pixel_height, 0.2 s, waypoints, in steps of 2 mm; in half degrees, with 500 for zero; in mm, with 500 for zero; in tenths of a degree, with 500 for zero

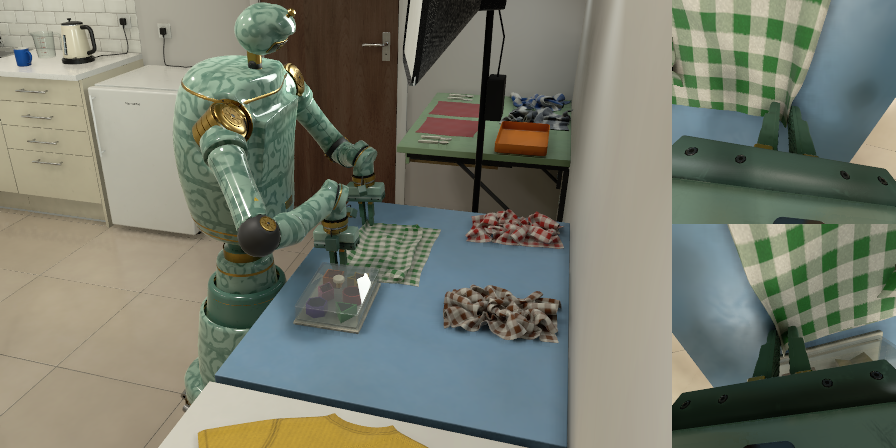R -8 844 1502, 7 100 -2, 95 -7 -31, 12. L 80 844 1803, 9 100 -3, -94 9 32, 12. Base. Camera 1638, -1 43 90, 100 2 0

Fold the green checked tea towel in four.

R339270395500500500499 L367221395500500500498 B500500500
